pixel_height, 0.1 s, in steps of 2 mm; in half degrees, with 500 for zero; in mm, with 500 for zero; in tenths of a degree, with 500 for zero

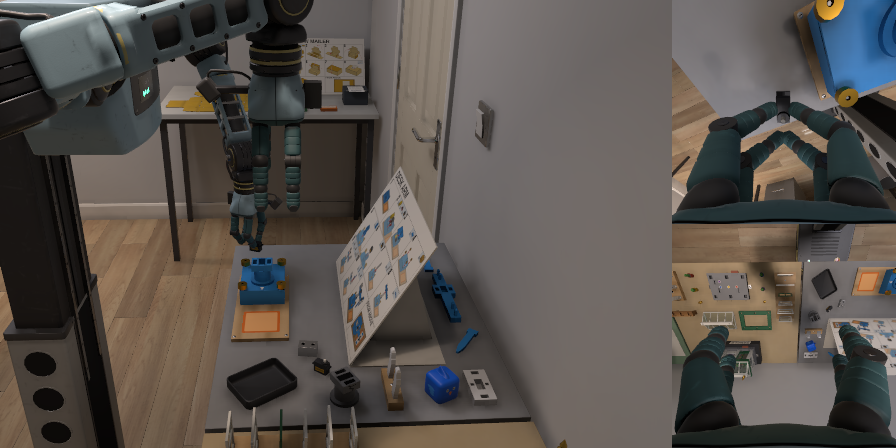R -67 280 715, 0 100 0, -7 0 100, 112, tips 19 -66 131, 19 66 131, -19 66 131, -19 -66 131. L -203 694 1356, 0 100 1, -34 1 -94, 8, tips 19 11 130, 19 -13 130, -19 -5 130, -19 5 130. Base. Camera 1572, 1 43 90, 100 -2 0

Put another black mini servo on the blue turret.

R277178646t500500500i500500500m500500500r500500500 L251239450500439500492t500485493i500524487m500522487r500478487 B500500500
